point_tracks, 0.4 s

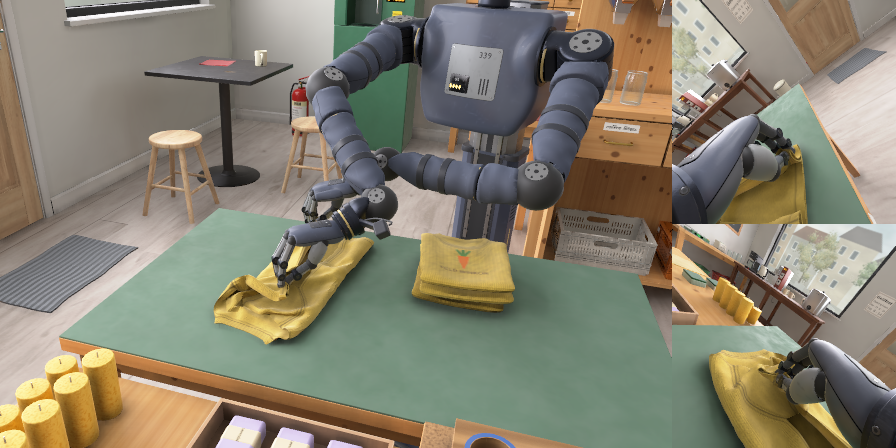R -88 105 1024, -42 89 18, -87 -34 -35, 0, tips 18 50 120, 23 60 127, 4 51 123, -13 49 122, -28 51 109. L -40 -3 1292, -27 85 45, 94 33 -5, 0, tips 13 -50 120, 25 -54 125, 4 -57 127, -12 -47 121, -27 -51 109. Base. Camera 583, 3 -90 -43
0: (314.0, 222.0, 1.003)
1: (292.3, 281.4, 1.028)
2: (282.5, 278.1, 1.021)
3: (0.018, 0.050, 0.120)
4: (0.023, 0.060, 0.127)
5: (0.004, 0.051, 0.123)
6: (-0.013, 0.049, 0.122)
7: (-0.028, 0.051, 0.109)
10: (331.7, 175.9, 1.238)
11: (321.8, 222.9, 1.291)
12: (313.8, 220.1, 1.292)
13: (0.013, -0.050, 0.120)
14: (0.025, -0.054, 0.125)
15: (0.004, -0.057, 0.127)
16: (-0.012, -0.047, 0.121)
17: (-0.027, -0.051, 0.109)
base: (0.000, 0.000, 0.000)

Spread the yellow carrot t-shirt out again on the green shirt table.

0: (316.0, 230.2, 1.006)
1: (291.6, 287.6, 1.034)
2: (282.1, 284.0, 1.026)
3: (0.020, 0.073, 0.107)
4: (0.020, 0.036, 0.116)
5: (0.005, 0.045, 0.120)
10: (343.5, 182.2, 1.236)
11: (327.0, 226.9, 1.290)
12: (319.3, 223.2, 1.290)
13: (0.019, -0.071, 0.107)
14: (0.020, -0.037, 0.117)
15: (0.005, -0.044, 0.120)
16: (-0.012, -0.046, 0.120)
17: (-0.028, -0.051, 0.110)
